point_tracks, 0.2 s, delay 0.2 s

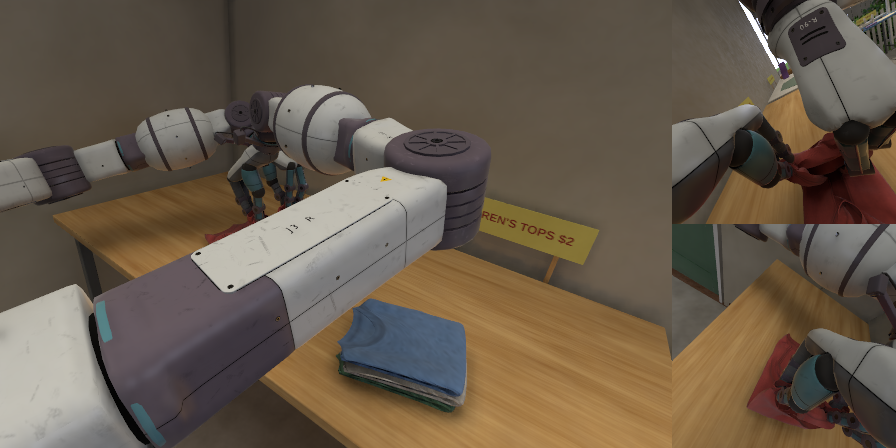R -197 -23 861, 14 95 28, -76 -7 64, 0, tips 18 46 153, 26 64 154, 6 66 154. L -127 -61 954, 14 95 27, -91 1 42, 0, tips 21 -46 153, 33 -64 156, 6 -65 154. Base. Camera 1321, 9 -89 -44
0: (242.5, 163.9, 0.828)
1: (255.7, 213.7, 0.855)
2: (250.6, 213.2, 0.868)
3: (0.018, 0.046, 0.153)
4: (0.026, 0.064, 0.154)
5: (0.006, 0.066, 0.154)
10: (279.2, 155.1, 0.922)
11: (284.2, 200.4, 0.958)
12: (290.6, 200.1, 0.950)
13: (0.021, -0.046, 0.153)
14: (0.033, -0.064, 0.156)
15: (0.006, -0.065, 0.154)
base: (0.000, 0.000, 0.000)

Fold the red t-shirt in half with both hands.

0: (225.2, 168.7, 0.866)
1: (240.6, 216.0, 0.888)
2: (236.0, 216.0, 0.901)
3: (0.025, 0.075, 0.141)
4: (0.029, 0.047, 0.147)
5: (0.006, 0.058, 0.150)
10: (262.5, 159.7, 0.962)
11: (270.1, 203.2, 0.994)
12: (276.0, 202.4, 0.985)
13: (0.025, -0.076, 0.142)
14: (0.028, -0.042, 0.146)
15: (0.007, -0.056, 0.150)
